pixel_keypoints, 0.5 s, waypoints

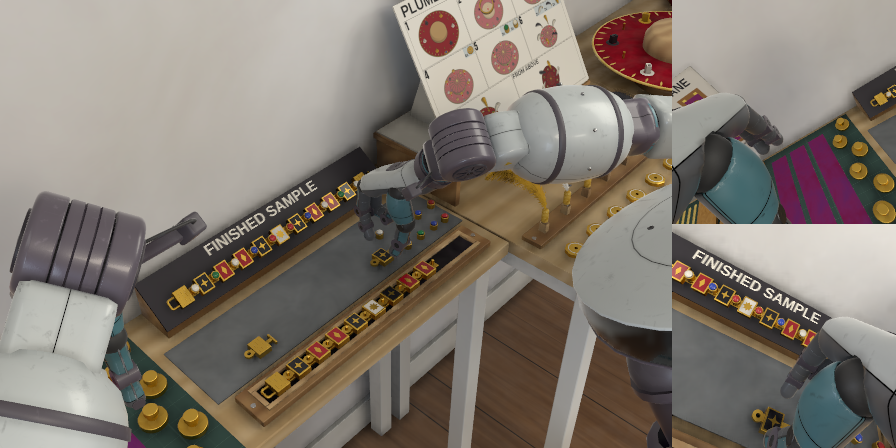R 77 24 1301, -3 81 59, -67 -45 58, 21, tips 22 29 153, 23 88 155, 9 54 93. L -251 134 808, 5 76 64, 73 42 -55, 119, tips 22 14 152, 30 -130 154, 6 -130 154. Base. Camera 1689, -5 -76 -64

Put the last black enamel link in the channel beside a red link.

R549445511554544509535525511t500501500i500498500m500500500 L224566500 B500500500
